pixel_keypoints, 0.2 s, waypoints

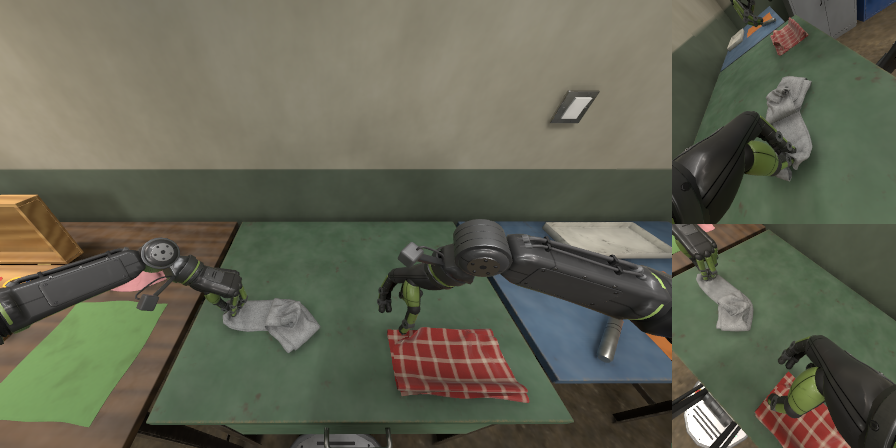R 119 187 455, -21 95 23, -32 -29 90, 48, tips 15 15 124, 24 78 126, 7 78 125, -10 40 66, -22 39 59. L -270 224 587, 1 81 59, -99 8 -10, 0, tips 15 -39 125, 25 -49 125, 6 -50 124, -10 -41 57, -22 -41 51. Base. Head 0 41. Camera 1412, 0 -75 -66

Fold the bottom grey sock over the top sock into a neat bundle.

R574556501566652507549621495t500500500i500500500m500500500r500500500l501500499 L382578497393625496401624496t502480493i496510496m499506497r499499499l500499499 B500500500 E503500
